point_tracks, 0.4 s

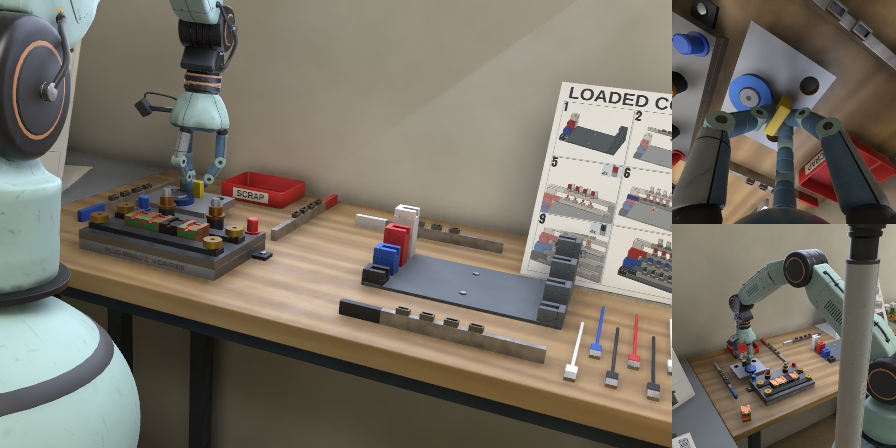R -235 -69 1230, -12 97 21, 37 -16 92, 4, tips 0 -18 145, 5 4 146, -4 4 145. Base. Camera 381, 7 -95 -31
0: (199.4, 109.0, 1.204)
1: (189.3, 182.4, 1.219)
2: (197.4, 180.8, 1.241)
3: (0.000, -0.018, 0.145)
4: (0.005, 0.004, 0.146)
5: (-0.004, 0.004, 0.145)
base: (0.000, 0.000, 0.000)

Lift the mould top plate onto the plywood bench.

0: (199.7, 116.3, 1.208)
1: (181.6, 190.9, 1.201)
2: (204.5, 186.4, 1.265)
3: (0.000, 0.019, 0.118)
4: (-0.035, -0.021, 0.095)
5: (0.034, -0.020, 0.095)
